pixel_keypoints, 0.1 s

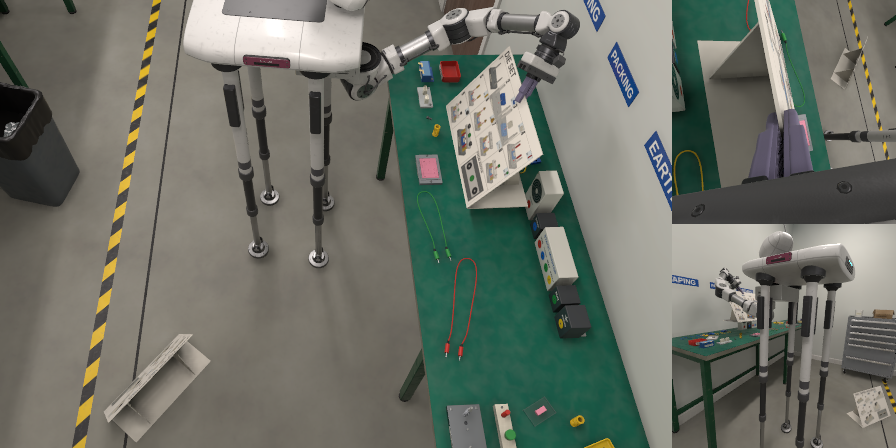R 538 -364 1620, -41 83 36, -86 -22 -46, 3. Base. Camera 2375, 3 -51 -86

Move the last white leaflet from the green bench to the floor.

R705255501684313499681312501 B500498498
